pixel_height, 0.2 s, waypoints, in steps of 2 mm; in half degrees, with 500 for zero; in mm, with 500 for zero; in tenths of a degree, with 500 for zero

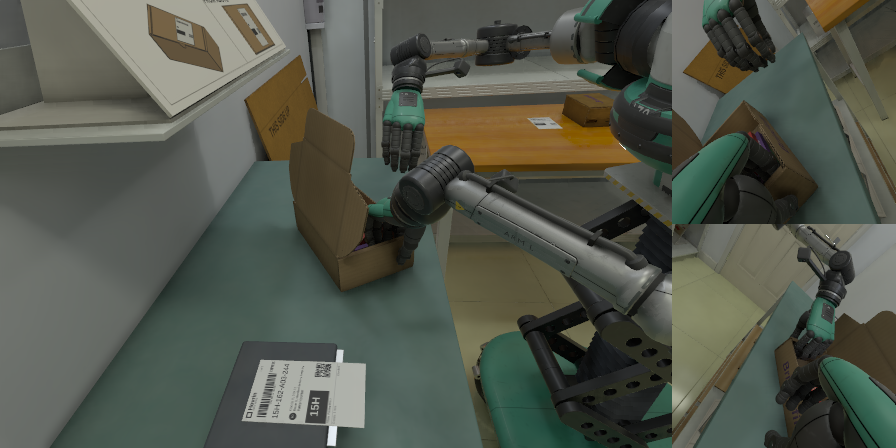R 125 293 674, -8 99 -7, -15 -8 -99, 29, tips 16 26 124, 21 70 125, 5 71 125, -12 74 122, -27 76 109. L 78 363 469, -7 100 5, 19 7 -98, 3, tips 15 -39 123, 18 -57 126, 4 -56 124, -13 -58 120, -27 -60 109. Base. Camera 1201, -4 54 84, 100 7 0

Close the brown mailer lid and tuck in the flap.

R408162454500500500508t499495501i500502500m499501500r500500500l500500500 L401254419500510500497t505469484i502524489m500507497r500499500l500500500 B500500500
